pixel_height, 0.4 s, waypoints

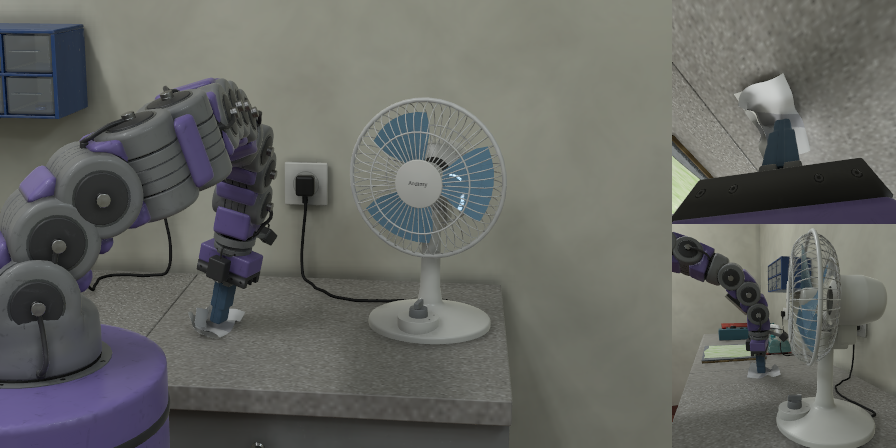R -196 610 1812, -21 97 11, 87 23 -43, 0. Base. Camera 638, 0 24 97, 100 0 0

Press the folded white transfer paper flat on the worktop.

R217321013500500501513 B500500500
